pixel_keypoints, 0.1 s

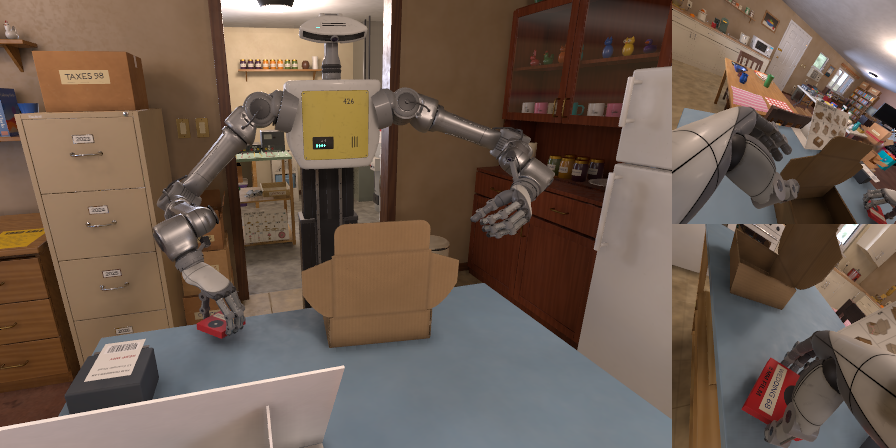R -271 230 934, 2 95 30, 87 13 -47, 78, tips 11 3 134, 25 97 135, 7 97 135, -12 97 131. L 341 -9 914, -89 46 3, -13 -31 94, 35, tips 14 -25 134, 25 -77 135, 6 -76 135, -11 -77 131. Base. Camera 542, -2 -95 -31

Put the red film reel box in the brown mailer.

R380564494374626491399639499t501523499i499488500m500493499r500497500 L689458500639488497648497504t500500500i500500501m500500500r500501500 B500500500
